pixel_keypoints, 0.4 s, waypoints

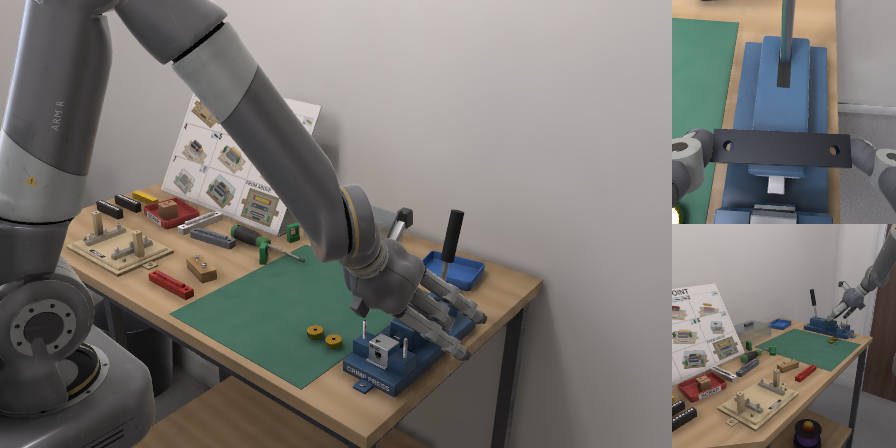R 114 133 1024, 40 49 78, 78 27 -57, 94, tips 0 -62 176, 30 104 172, 0 56 178, -30 105 171. Camera 637, 0 -91 -42

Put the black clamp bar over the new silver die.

R520585459525619460579654464t500507500i500493503m500488499r500491504
